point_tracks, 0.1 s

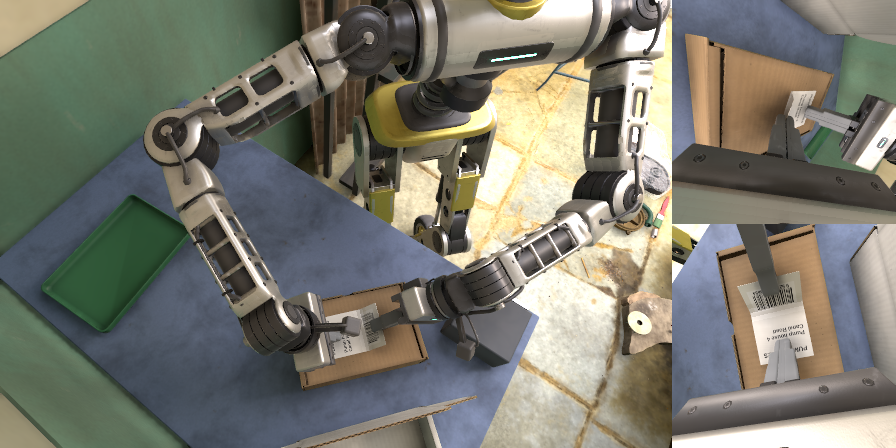R -5 199 701, 38 31 87, 23 88 -42, 0. L 76 180 705, -72 44 54, -66 -18 -73, 0. Base. Camera 802, 3 -44 -90
0: (301.4, 329.6, 0.597)
1: (330.9, 329.4, 0.705)
2: (333.5, 340.6, 0.697)
10: (435.1, 300.9, 0.640)
11: (374.5, 323.5, 0.697)
12: (380.9, 323.4, 0.712)
base: (0.000, 0.000, 0.000)

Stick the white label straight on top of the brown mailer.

0: (301.6, 329.8, 0.600)
1: (331.0, 329.7, 0.708)
2: (333.5, 341.0, 0.700)
10: (435.2, 300.8, 0.642)
11: (373.2, 323.4, 0.695)
12: (382.9, 323.2, 0.717)
